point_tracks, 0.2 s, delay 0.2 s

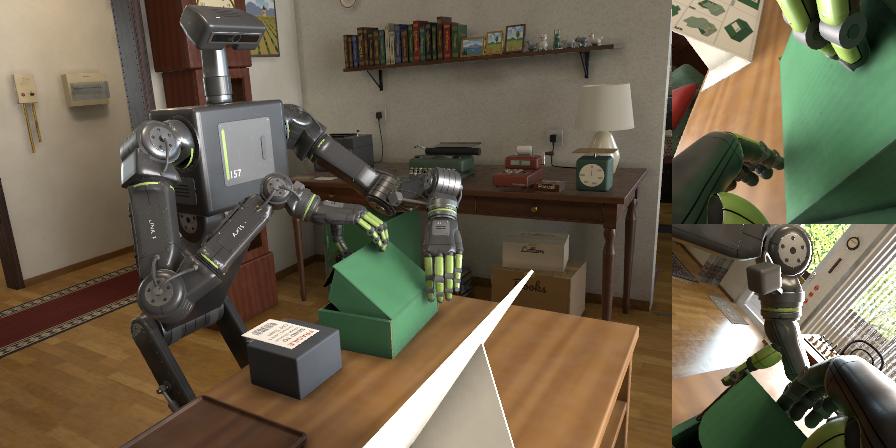R 63 55 1150, 46 87 20, 88 -42 -20, 52, tips 16 14 124, 21 81 125, 4 80 125, -12 81 122, -28 83 109. L 206 128 1151, 7 97 24, 22 -25 94, 94, tips 15 7 124, 21 -101 126, 4 -101 125, -13 -101 122, -28 -100 105. Base. Camera 490, -7 -97 -25
0: (338.8, 198.8, 1.126)
1: (350.0, 256.6, 1.157)
2: (381.0, 242.2, 1.143)
3: (0.016, 0.014, 0.124)
4: (0.021, 0.081, 0.125)
5: (0.004, 0.080, 0.125)
6: (-0.012, 0.081, 0.122)
7: (-0.028, 0.083, 0.109)
10: (433.0, 229.1, 1.122)
11: (435.8, 275.6, 1.205)
12: (433.2, 295.2, 1.098)
13: (0.015, 0.007, 0.124)
14: (0.021, -0.101, 0.126)
15: (0.004, -0.101, 0.125)
16: (-0.013, -0.101, 0.122)
17: (-0.028, -0.100, 0.105)
base: (0.000, 0.000, 0.000)

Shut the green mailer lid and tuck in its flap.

0: (337.0, 204.7, 1.131)
1: (354.2, 260.7, 1.160)
2: (382.1, 244.6, 1.145)
3: (0.013, 0.016, 0.124)
4: (0.021, 0.078, 0.125)
10: (433.1, 229.2, 1.123)
11: (435.9, 275.6, 1.205)
12: (433.4, 295.3, 1.098)
13: (0.015, 0.007, 0.125)
14: (0.021, -0.101, 0.125)
15: (0.004, -0.100, 0.125)
16: (-0.012, -0.102, 0.121)
17: (-0.028, -0.101, 0.104)
